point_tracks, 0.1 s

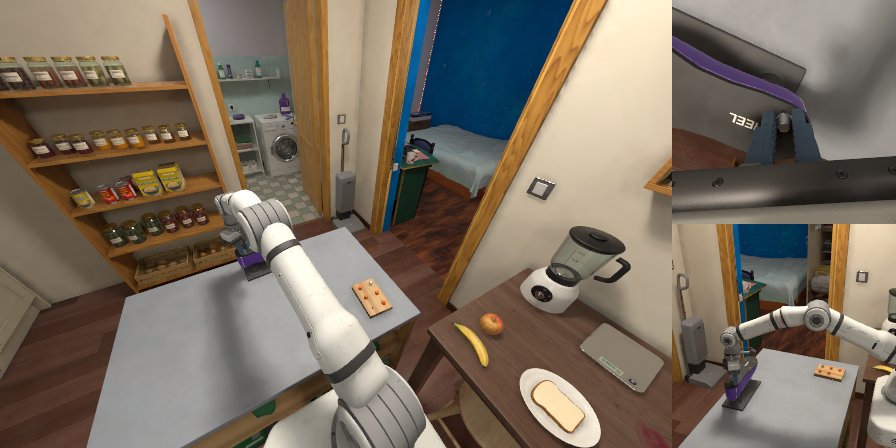R -374 107 912, 0 80 60, -52 51 -68, 15. Base. Camera 791, 0 -79 -61
0: (235.2, 226.0, 0.840)
1: (246.5, 246.7, 0.924)
2: (239.7, 251.8, 0.900)
base: (0.000, 0.000, 0.000)

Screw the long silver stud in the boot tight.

0: (235.3, 226.2, 0.839)
1: (248.6, 246.0, 0.927)
2: (237.9, 252.8, 0.896)
